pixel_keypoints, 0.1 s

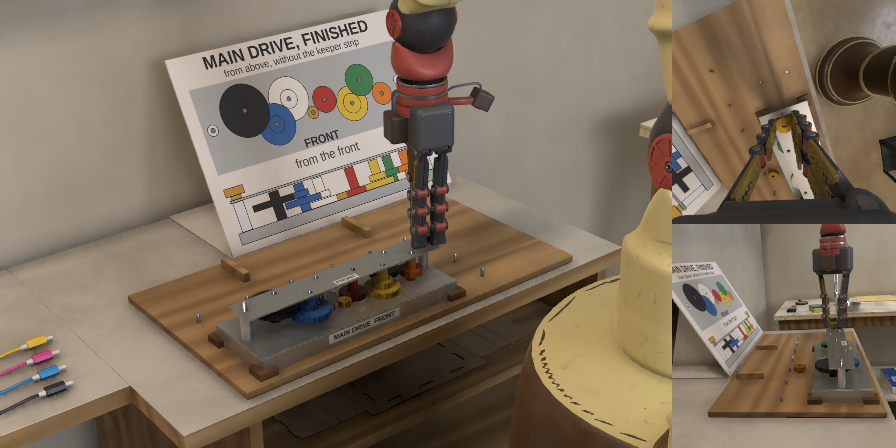R 114 3 1468, 4 90 43, 32 40 -86, 23. Camera 732, -3 -90 -43

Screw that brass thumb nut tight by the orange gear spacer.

R585375500586497493585507506
